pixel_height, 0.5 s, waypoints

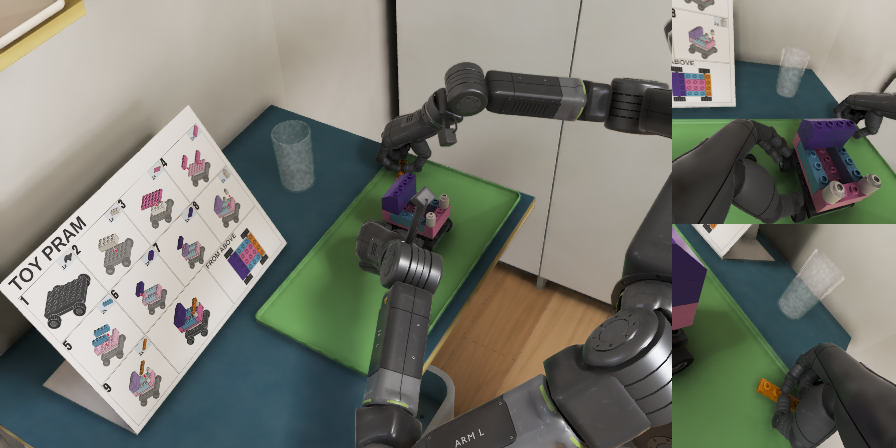R 42 1028 1132, -5 100 1, -98 -5 21, 0, tips 17 38 106, 19 54 107, 7 44 65, -10 42 58, -21 41 53. L 29 975 911, 40 67 62, 87 -6 -49, 44, tips 15 -17 125, 23 -76 125, 6 -76 126, -10 -40 66, -21 -39 60. Base. Camera 1034, -6 71 70, 100 8 0

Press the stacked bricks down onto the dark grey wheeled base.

R401171006500500500500t501502499i500497498m500500500r500500500l500500499 L402237051502491494501t500500500r500500500l500500499 B500500500
